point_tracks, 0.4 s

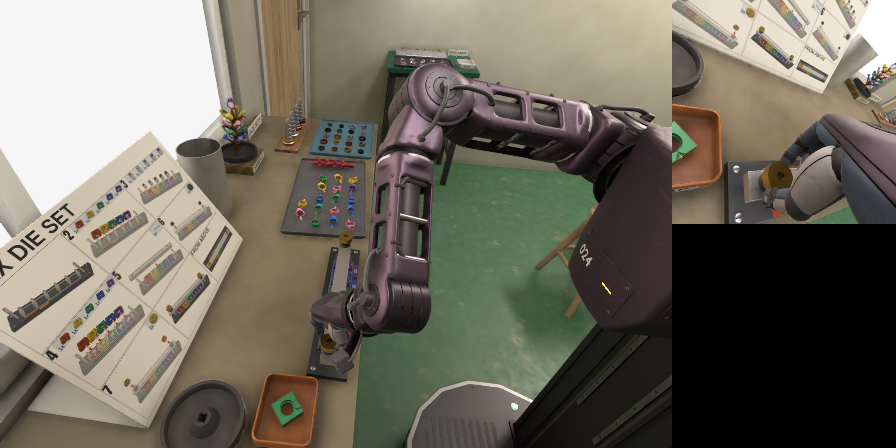R -12 187 563, -3 78 63, -68 -47 56, 11, tips 11 21 104, 13 54 105, 6 36 56, -8 34 51, -18 33 46. Camera 568, 3 -78 -63
0: (328.9, 291.0, 0.487)
1: (334.5, 347.2, 0.554)
2: (321.2, 334.2, 0.571)
3: (0.011, 0.021, 0.104)
4: (0.013, 0.054, 0.105)
5: (0.006, 0.036, 0.056)
6: (-0.008, 0.034, 0.051)
7: (-0.018, 0.033, 0.046)

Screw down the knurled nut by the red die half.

0: (329.4, 291.8, 0.486)
1: (328.8, 346.8, 0.553)
2: (327.5, 335.7, 0.569)
3: (0.016, 0.053, 0.091)
4: (0.018, 0.026, 0.091)
5: (0.006, 0.036, 0.054)
6: (-0.008, 0.034, 0.049)
7: (-0.018, 0.033, 0.044)
